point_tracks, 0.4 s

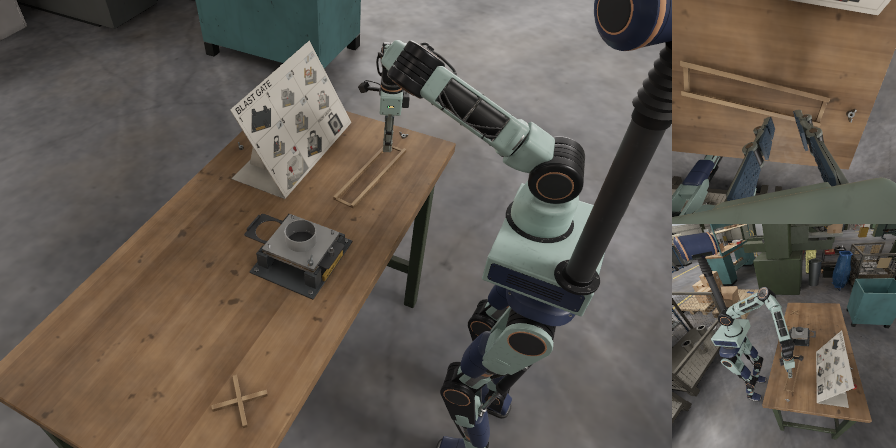R 155 -249 1693, 0 70 72, 9 -72 69, 37. Base. Camera 1140, -1 -69 -72
0: (389.5, 105.8, 1.607)
1: (386.5, 145.6, 1.673)
2: (387.1, 133.9, 1.713)
base: (0.000, 0.000, 0.000)

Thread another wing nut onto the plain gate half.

0: (402.3, 92.0, 1.680)
1: (396.1, 130.0, 1.749)
2: (401.6, 119.8, 1.785)
